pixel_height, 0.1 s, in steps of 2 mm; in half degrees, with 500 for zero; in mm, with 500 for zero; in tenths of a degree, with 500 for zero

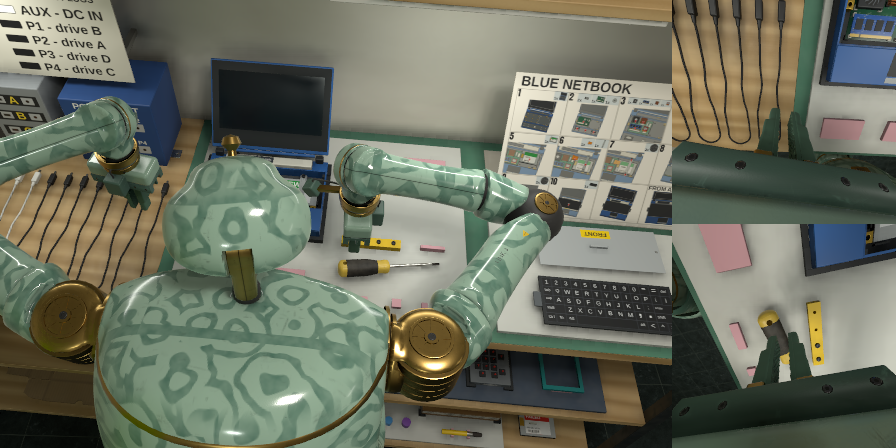R 63 912 639, -1 100 2, 4 -2 100, 13. L -339 873 695, 1 100 6, 97 0 -25, 12. Base. Camera 1842, 3 80 60, 100 -3 0

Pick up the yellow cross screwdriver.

R358253459499483499500 L139201484500500500500 B500500500
